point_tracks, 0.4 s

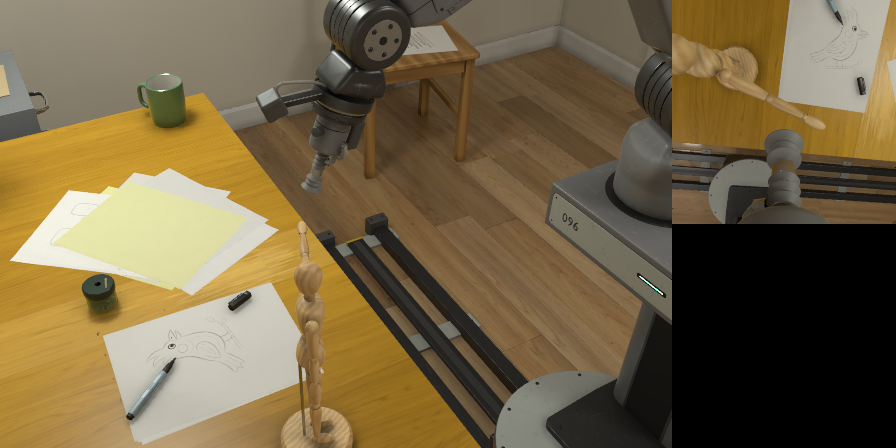R -29 -42 883, -30 83 48, -72 -53 45, 40. Camera 857, -2 -79 -62
0: (342.2, 93.8, 0.825)
1: (328.9, 199.9, 0.869)
2: (292.5, 174.0, 0.896)

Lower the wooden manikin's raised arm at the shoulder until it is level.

done
